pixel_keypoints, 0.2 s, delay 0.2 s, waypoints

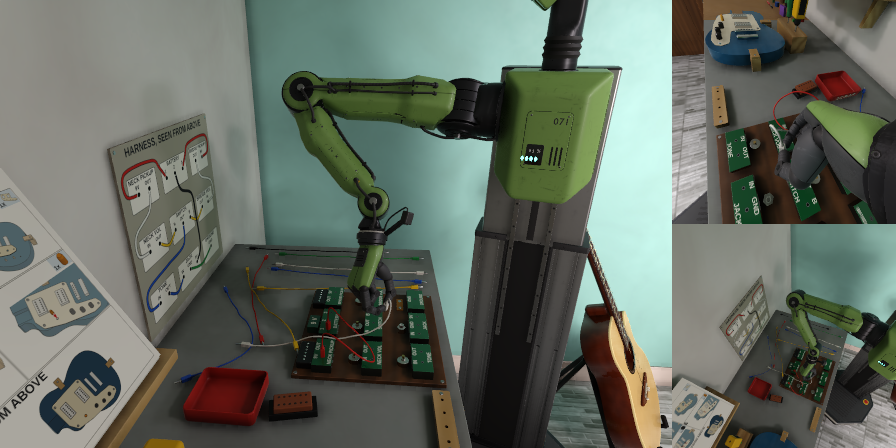R 102 178 896, 43 86 27, -68 51 -52, 0, tips 17 36 106, 19 55 109, 6 46 63, -10 43 56. Base. Camera 1412, -2 -92 -38

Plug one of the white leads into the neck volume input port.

R514550532539622511532629516t502509495i502489493m500500500r500500500
